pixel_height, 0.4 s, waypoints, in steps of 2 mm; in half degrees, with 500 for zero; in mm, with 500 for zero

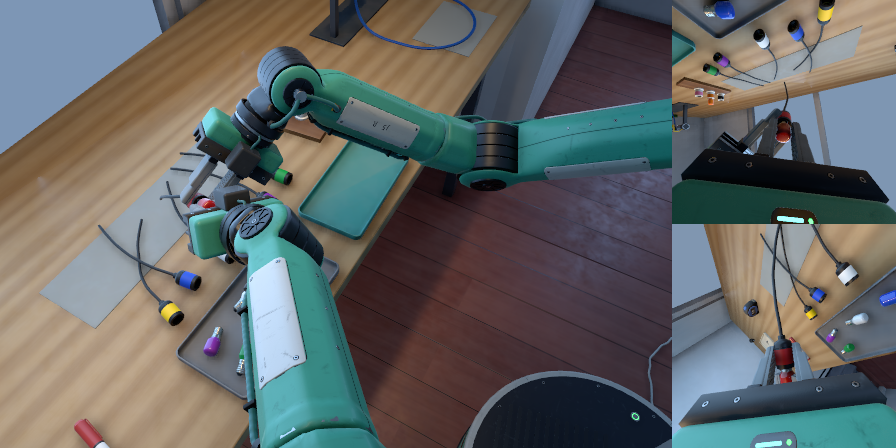R -194 572 480, -64 66 -40, 70 71 5, 25. L -174 558 448, -55 52 66, -83 -26 -49, 21. Camera 1578, 0 80 61, 100 0 0

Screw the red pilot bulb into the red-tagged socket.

R198199503500500500489 L208207511500500500513
